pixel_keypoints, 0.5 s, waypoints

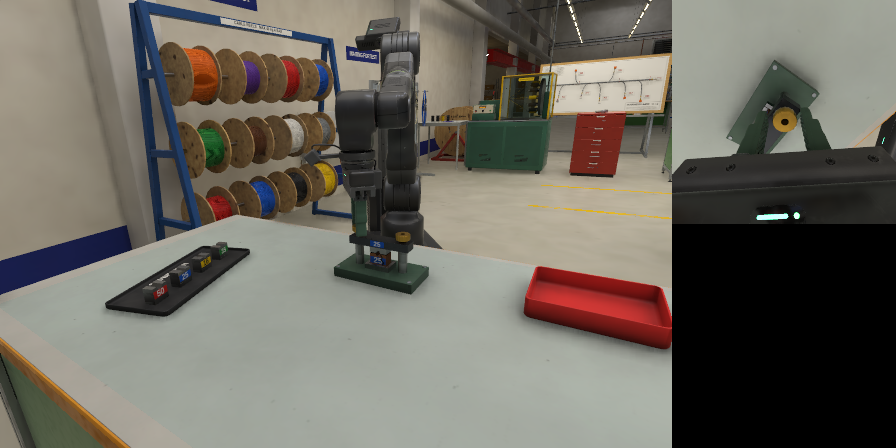R 47 5 757, 5 95 31, -11 -30 95, 38. Base. Camera 1257, -5 -95 -30

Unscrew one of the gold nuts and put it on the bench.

R520414500510506521535498480 B500500500
